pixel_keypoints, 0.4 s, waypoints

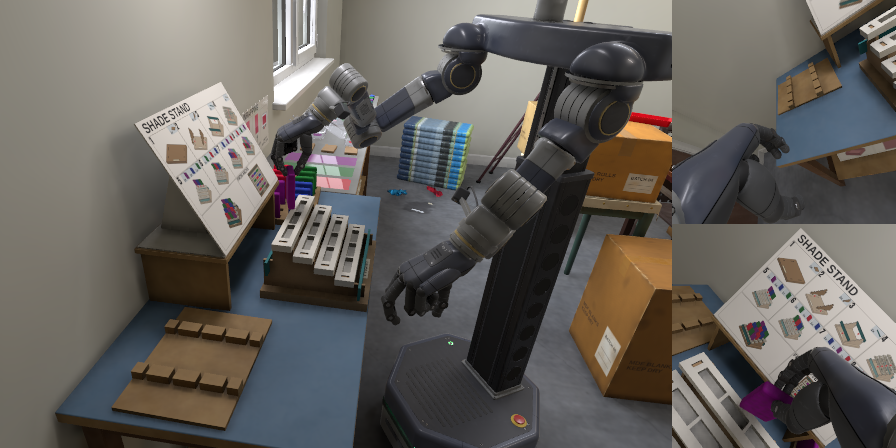R -107 -129 1037, -13 88 46, -98 -3 -21, 11, tips 16 34 124, 23 60 125, 7 60 125, -10 43 56, -22 41 51. L 132 145 722, -5 88 47, 98 -5 18, 58, tips 15 -10 124, 24 -84 126, 7 -83 126, -10 -40 66, -21 -39 60. Base. Camera 644, 5 -88 -47

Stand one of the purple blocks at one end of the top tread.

R460364428459443431451441438t502523491i498489496m499488495r500500500l500500500 L589537499602627500555632499t500500500i500500500m500500500r500500500l501500500 B500500500
